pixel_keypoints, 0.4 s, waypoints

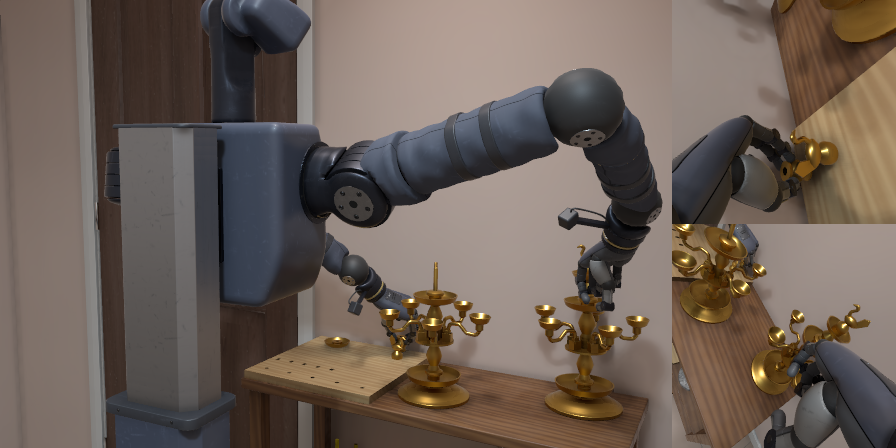R 448 149 1207, 0 99 12, -5 -12 99, 27, tips 16 18 107, 17 76 108, 6 43 74, -10 40 66, -22 39 60. L 160 276 1694, 11 81 58, -98 -2 21, 15, tips 15 -31 124, 24 -62 125, 6 -60 126, -10 -41 58, -21 -39 53. Base. Camera 529, 0 -99 -12

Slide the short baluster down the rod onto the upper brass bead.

R758524500t500500500i500500500m500500500r500500499l500500500 L564586485562641484571643486t501489497i499505499m500506498r499499498l500499499 B500500500
